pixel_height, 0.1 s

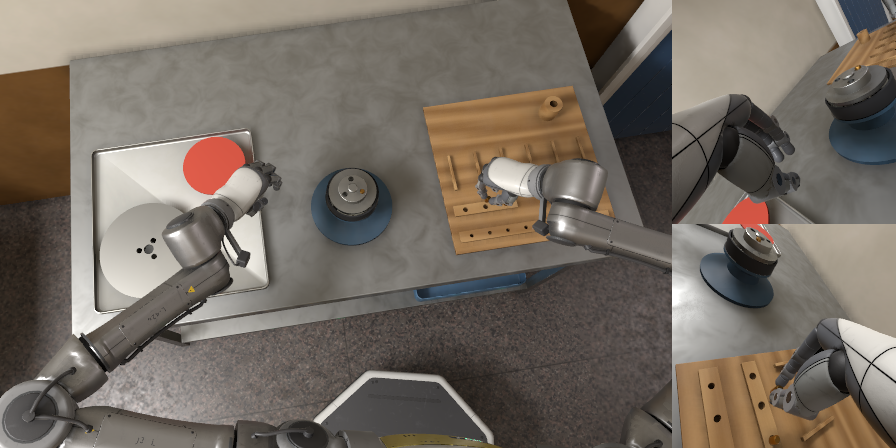R 304 1065 388, 0 100 0, -80 0 60, 0, tips 17 39 134, 17 61 136, 7 47 73, -11 44 64. L -154 1025 385, 18 94 29, -49 34 -80, 22, tips 15 -32 134, 25 -70 136, 6 -69 136, -11 -70 131. Base. Camera 1138, -1 95 30, 100 2 0

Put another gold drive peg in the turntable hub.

R476190111500504500501t501511497i501489496m500500497r500501497 L267192114t500500500i500501500m500500500r500500500 B500500500
